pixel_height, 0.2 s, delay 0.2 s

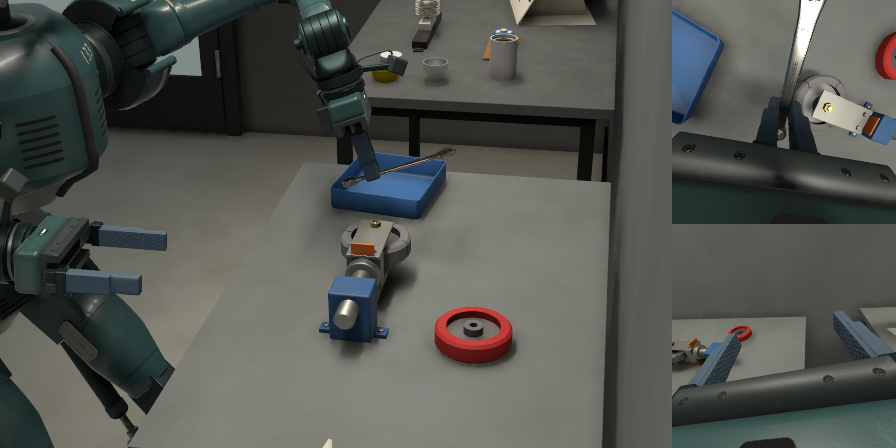R -222 565 1020, 99 8 -8, -7 -12 -99, 110. L 30 674 1469, 30 94 -15, -6 -14 -99, 13. Base. Camera 804, -2 46 89, 100 3 0

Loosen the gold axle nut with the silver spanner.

L352166136507531488488 B500500500
